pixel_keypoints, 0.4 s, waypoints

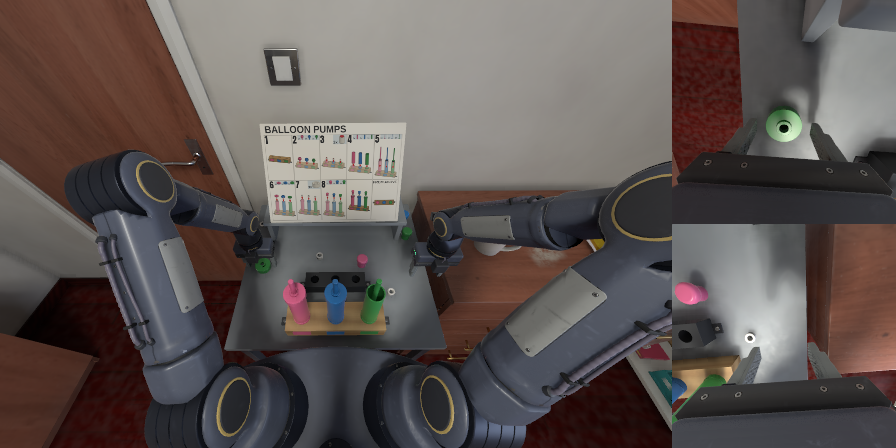R 258 138 689, 0 63 78, 100 -1 0, 67. L -252 134 812, 0 63 78, 100 0 0, 76. Base. Camera 744, 0 -63 -78

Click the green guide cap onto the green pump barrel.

R601536500 L417531514441560512413560512 B500500500
